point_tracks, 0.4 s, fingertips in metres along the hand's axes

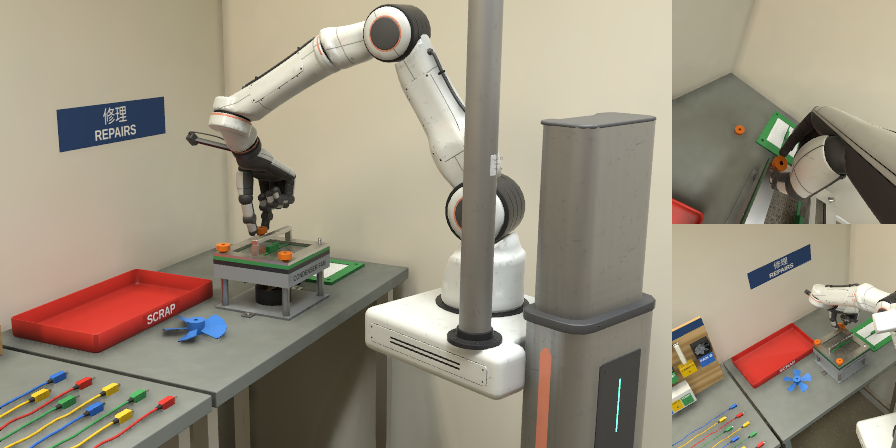R -174 0 1993, 0 97 23, 45 -20 87, 16, tips 22 40 177, 22 93 178, 9 62 105, -14 57 94, -30 55 84. Base. Camera 605, 0 -97 -23
0: (257.6, 170.9, 1.966)
1: (254.2, 224.5, 1.977)
2: (262.6, 221.3, 2.009)
3 thumb: (0.022, 0.040, 0.177)
4 index: (0.022, 0.093, 0.178)
5 middle: (0.009, 0.062, 0.105)
6 ring: (-0.014, 0.057, 0.094)
7 little: (-0.030, 0.055, 0.084)
base: (0.000, 0.000, 0.000)

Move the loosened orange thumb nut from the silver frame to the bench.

0: (257.4, 171.0, 1.965)
1: (255.0, 224.4, 1.980)
2: (261.6, 221.8, 2.005)
3 thumb: (0.022, 0.048, 0.177)
4 index: (0.022, 0.094, 0.178)
7 little: (-0.030, 0.056, 0.084)
